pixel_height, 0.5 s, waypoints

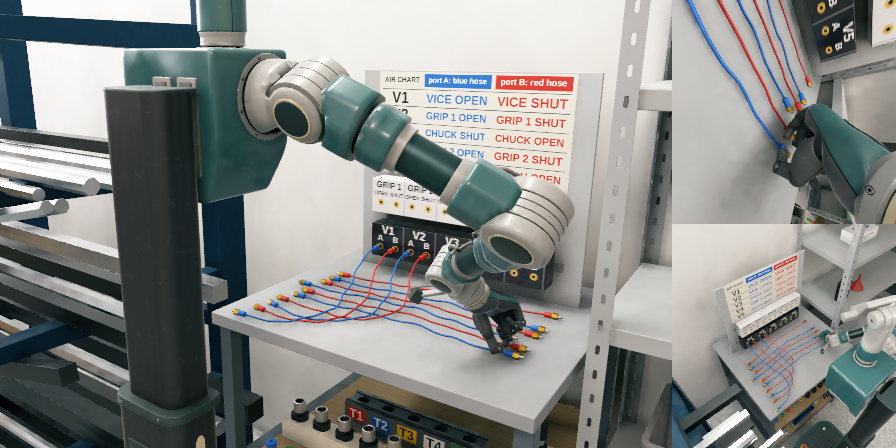R 329 553 1120, 38 88 -27, 56 1 83, 6, tips 17 32 107, 18 63 108, 6 43 74, -10 40 66, -21 39 60. Base. Camera 562, 0 26 97, 100 0 0

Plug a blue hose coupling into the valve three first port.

R505356000500500500501t500500500i500500500m500500500r500500500l499501499 B500500500
